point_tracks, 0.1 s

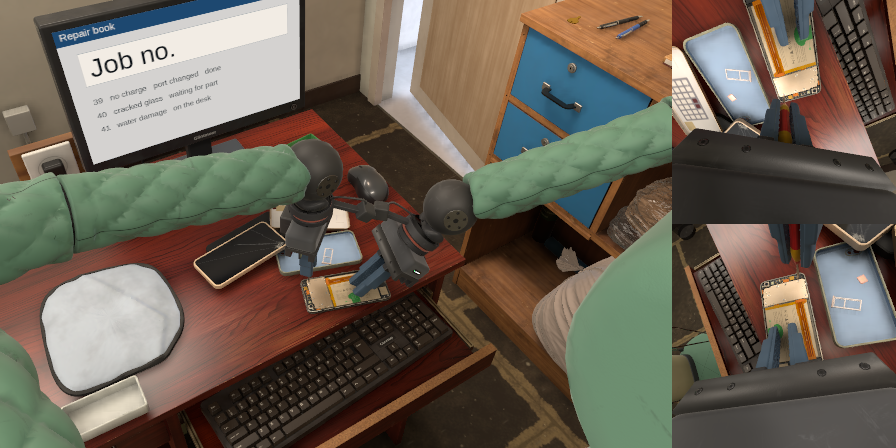R 40 104 1029, -68 63 38, -26 -69 67, 13. L -46 68 1009, -6 70 71, -26 68 -69, 13. Base. Camera 824, 4 -70 -71
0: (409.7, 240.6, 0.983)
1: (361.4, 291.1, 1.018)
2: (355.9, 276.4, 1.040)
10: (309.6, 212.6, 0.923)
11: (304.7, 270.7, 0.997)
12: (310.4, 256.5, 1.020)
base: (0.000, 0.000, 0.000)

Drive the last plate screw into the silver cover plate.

0: (408.9, 243.0, 0.987)
1: (361.5, 293.6, 1.022)
2: (355.9, 279.0, 1.044)
10: (309.2, 211.6, 0.923)
11: (305.5, 267.0, 1.001)
12: (309.0, 258.4, 1.015)
